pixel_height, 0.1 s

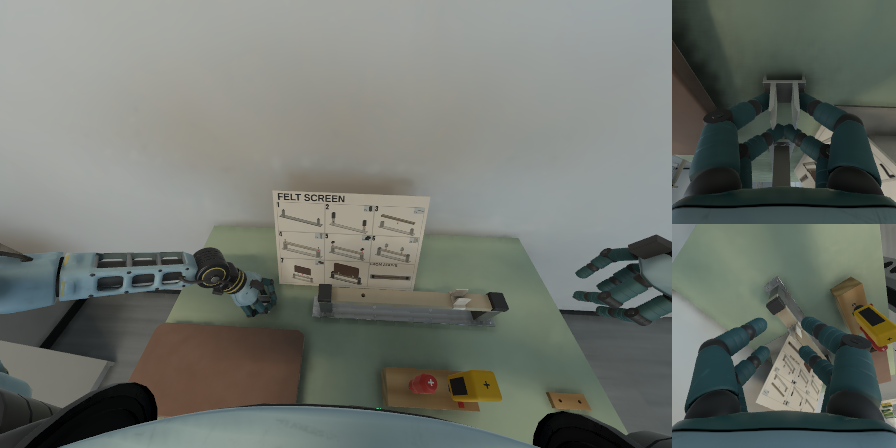R 442 368 151, -14 98 11, -62 0 -79, 35, tips 18 -25 131, 19 26 132, -19 25 131, -19 -25 131. L -196 644 232, 35 94 0, 1 -1 100, 20, tips 19 18 130, 19 -18 131, -19 -5 126, -19 5 126. Base. Camera 678, 0 78 63, 100 0 0

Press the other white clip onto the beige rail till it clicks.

R595290310t500500500i500500500m500500500r500500500 L267297058500500500485t500482493i500527487m500514492r500486492 B500500500
